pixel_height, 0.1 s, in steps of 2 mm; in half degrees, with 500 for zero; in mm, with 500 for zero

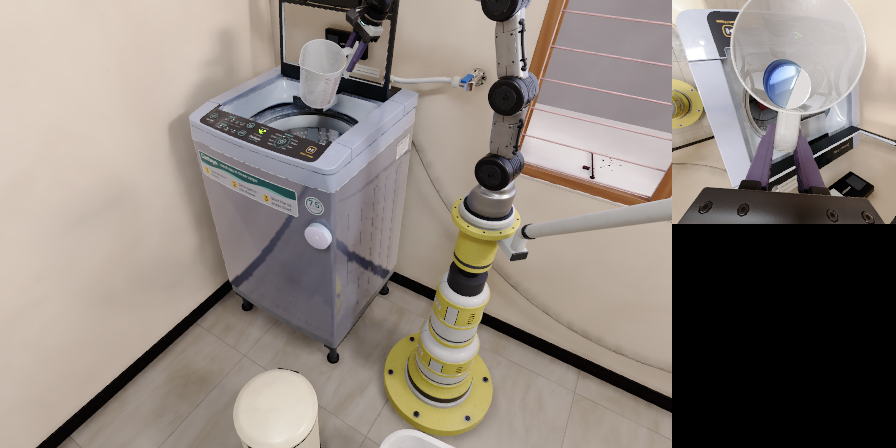R 28 411 1164, -40 89 23, -57 -44 70, 22. Camera 1574, 0 65 76, 100 1 0

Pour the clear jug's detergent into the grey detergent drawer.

R338059583513476497478
